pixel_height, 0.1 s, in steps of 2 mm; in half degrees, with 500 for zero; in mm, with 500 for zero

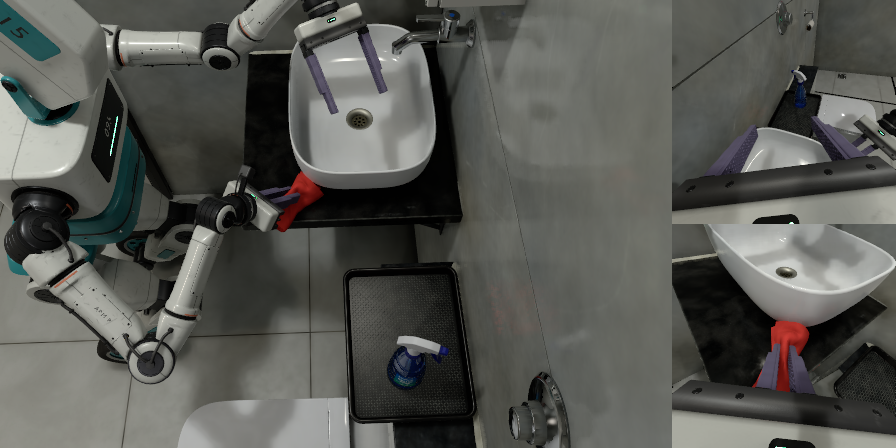R -125 1124 677, 49 66 57, 76 0 -65, 15. L 29 865 747, 37 62 -69, -88 0 -47, 100. Camera 1912, -1 88 47, 100 2 0

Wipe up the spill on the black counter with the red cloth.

R290197389500499500493 L356096524
